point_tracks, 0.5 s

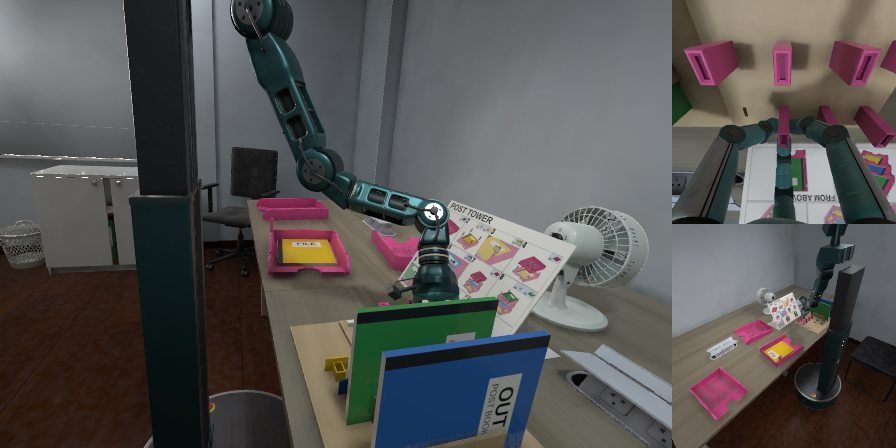R 217 228 738, 14 94 32, 23 -34 91, 11, tips 0 -13 153, 11 6 151, -13 7 153. Base. Camera 1211, 7 -96 -27
0: (433.8, 280.0, 0.699)
1: (436.7, 334.3, 0.724)
2: (436.2, 325.3, 0.752)
3: (0.000, -0.013, 0.153)
4: (0.011, 0.006, 0.151)
5: (-0.013, 0.007, 0.153)
base: (0.000, 0.000, 0.000)

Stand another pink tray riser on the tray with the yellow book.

0: (436.9, 259.9, 0.687)
1: (439.7, 314.2, 0.717)
2: (439.2, 308.7, 0.735)
3: (0.000, 0.004, 0.144)
4: (-0.002, -0.002, 0.143)
5: (-0.002, 0.002, 0.147)
